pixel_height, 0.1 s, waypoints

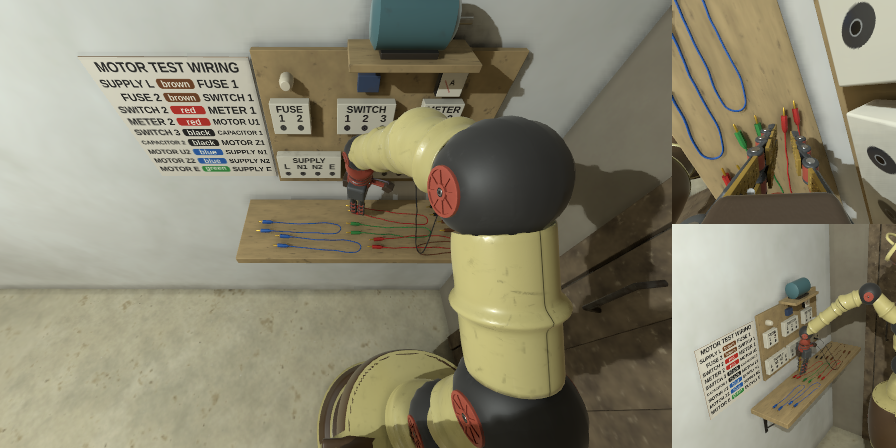R 78 677 565, 7 97 23, 31 -24 92, 21. Base. Camera 742, 0 81 59, 100 0 0

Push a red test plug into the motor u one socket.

R358206055501499500500 B501501500
